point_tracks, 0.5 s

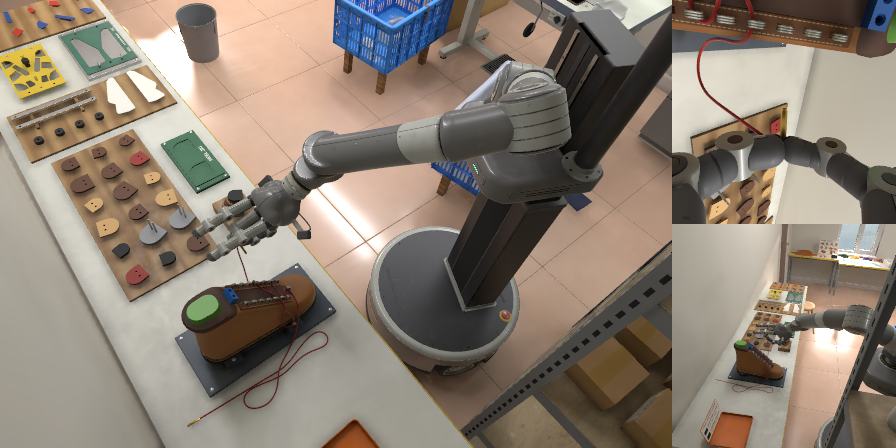R -214 41 1074, -70 64 33, -44 -2 -90, 0, tips 0 -11 159, 30 106 171, 0 8 161, -30 106 170. Base. Camera 1128, 5 -57 -82
0: (273.8, 206.4, 1.034)
1: (241.1, 241.6, 1.083)
2: (235.5, 241.7, 1.065)
3: (0.000, -0.011, 0.159)
4: (0.030, 0.106, 0.171)
5: (0.000, 0.008, 0.161)
6: (-0.030, 0.106, 0.170)
base: (0.000, 0.000, 0.000)

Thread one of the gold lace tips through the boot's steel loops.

0: (288.5, 245.4, 1.019)
1: (252.9, 278.9, 1.064)
2: (247.3, 278.9, 1.046)
3: (0.000, -0.009, 0.158)
4: (0.030, 0.105, 0.171)
5: (0.000, 0.002, 0.158)
